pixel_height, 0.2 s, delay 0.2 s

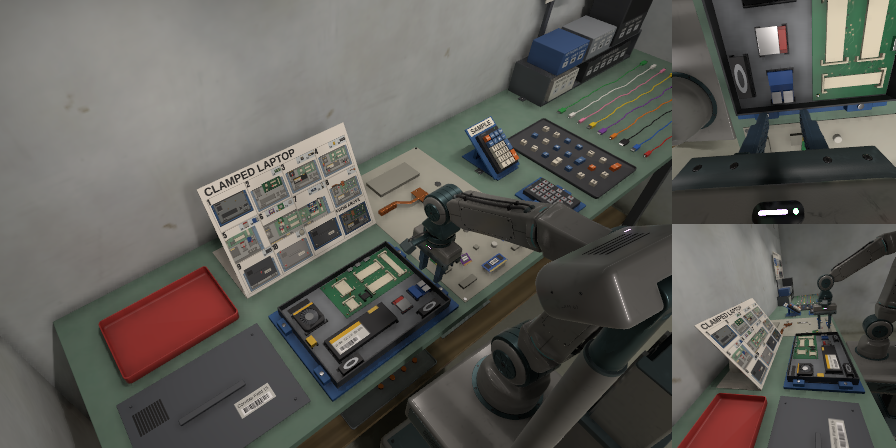R 210 908 692, -1 100 0, -59 0 81, 39. Base. Camera 986, -1 73 68, 100 2 0

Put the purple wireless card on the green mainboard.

R459250078500505500497 B500500500
